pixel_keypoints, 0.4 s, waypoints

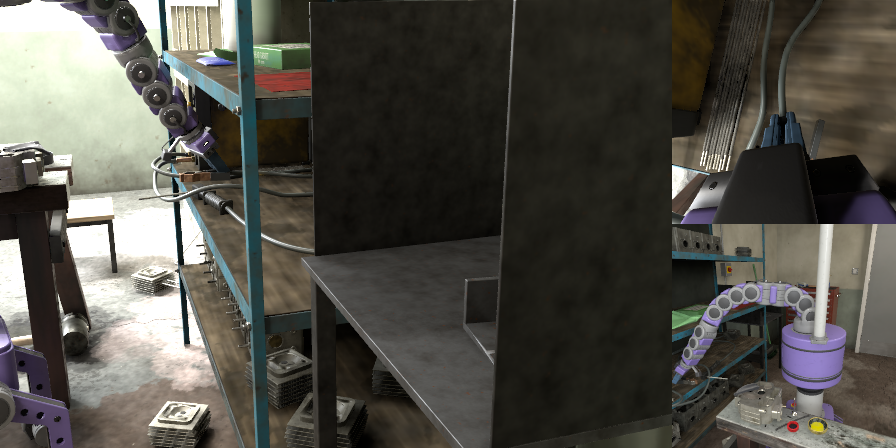R -308 -146 2013, 49 66 57, 58 25 -78, 10. Base. Camera 470, -1 -96 -28

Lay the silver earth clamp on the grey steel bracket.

R326358480334416480337420484 B500500501
